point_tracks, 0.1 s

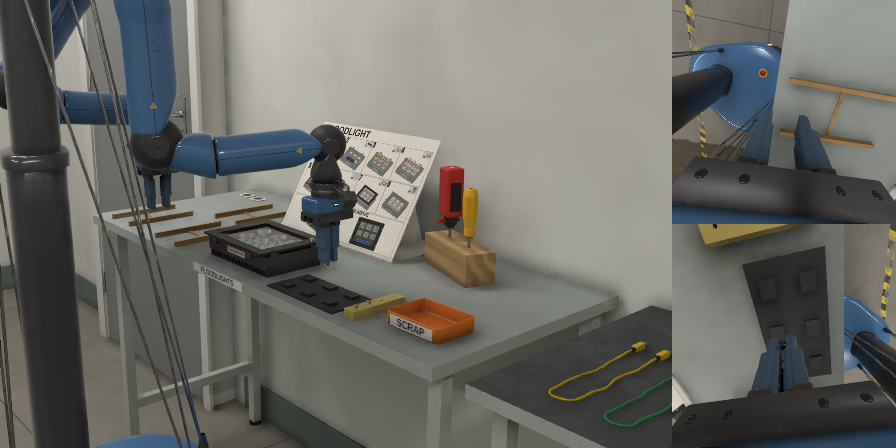R -16 62 1629, 1 97 25, -77 16 -61, 8. L -432 -52 1986, 0 97 26, 78 -16 61, 28. Base. Camera 557, 0 -97 -26
0: (326.3, 195.4, 1.599)
1: (332.2, 252.8, 1.637)
2: (321.4, 255.4, 1.620)
10: (155.0, 153.0, 1.954)
11: (166.6, 200.3, 2.000)
12: (148.5, 203.2, 1.971)
base: (0.000, 0.000, 0.000)

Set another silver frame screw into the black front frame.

0: (307.7, 189.2, 1.630)
1: (312.2, 246.0, 1.667)
2: (304.4, 247.8, 1.654)
10: (155.0, 152.9, 1.954)
11: (166.7, 200.2, 2.000)
12: (148.6, 203.1, 1.971)
